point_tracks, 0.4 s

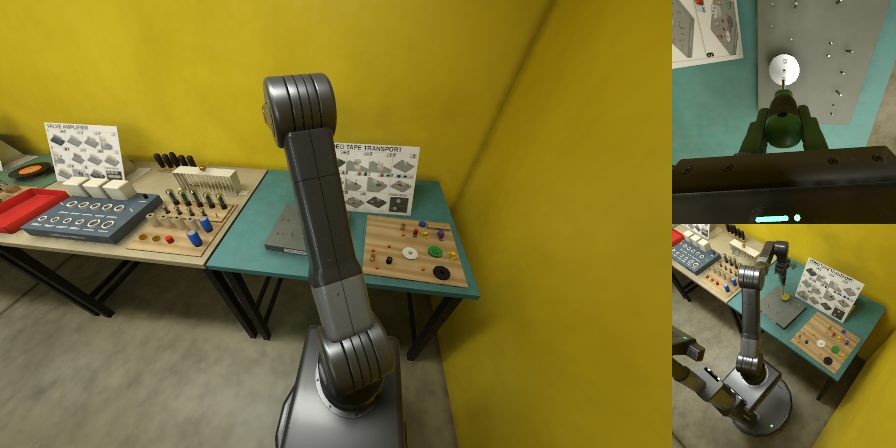R -120 -181 838, 0 73 69, -3 69 -73, 31. Base. Head 8 43. Camera 1527, 0 -72 -69
0: (299.3, 143.5, 0.756)
1: (303.7, 171.0, 0.857)
2: (301.8, 178.3, 0.819)
base: (0.000, 0.000, 0.000)
head: (0.141, 0.759)

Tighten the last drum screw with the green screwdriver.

0: (299.4, 144.0, 0.757)
1: (307.5, 173.2, 0.849)
2: (298.1, 177.0, 0.830)
